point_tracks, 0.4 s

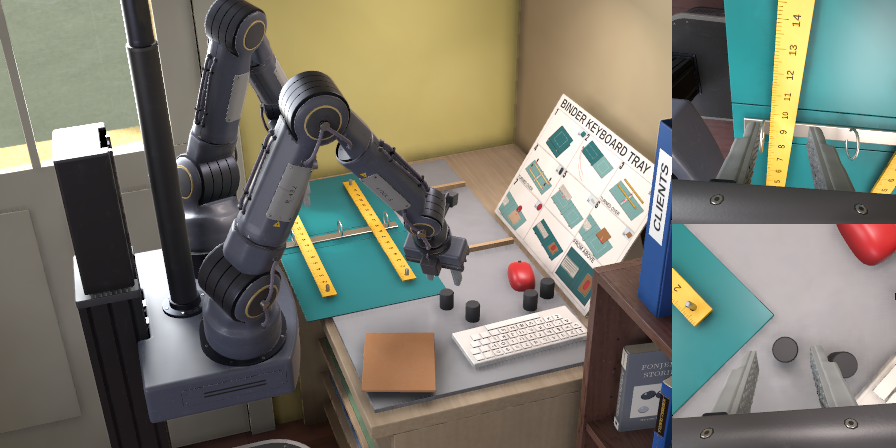R 209 100 1811, 24 54 80, 91 17 -39, 44. L -90 -48 2094, 12 95 30, 96 -18 21, 39. Base. Camera 1111, -6 -86 -51
0: (433.3, 242.0, 1.715)
1: (427.6, 271.6, 1.823)
2: (458.9, 277.9, 1.799)
10: (287.8, 149.3, 2.058)
11: (307.7, 199.2, 2.100)
12: (281.9, 203.9, 2.087)
base: (0.000, 0.000, 0.000)

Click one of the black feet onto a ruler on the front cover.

0: (434.1, 248.4, 1.726)
1: (428.5, 277.4, 1.835)
2: (459.6, 283.7, 1.810)
10: (287.9, 149.3, 2.058)
11: (307.8, 199.2, 2.100)
12: (282.0, 203.9, 2.088)
